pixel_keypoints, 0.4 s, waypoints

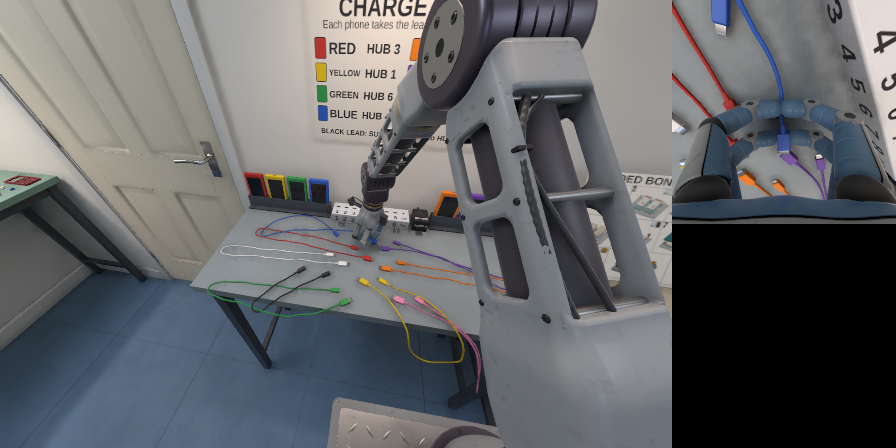R 107 51 767, -1 71 70, 65 -53 55, 0, tips 19 -9 130, 18 4 130, -18 13 129, -18 -15 129. Base. Head 9 42. Camera 1415, 0 -74 -67

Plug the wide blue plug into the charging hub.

R539474407526502455534495452t500513490i500479484m500481487r500521487 B500500500 E500500
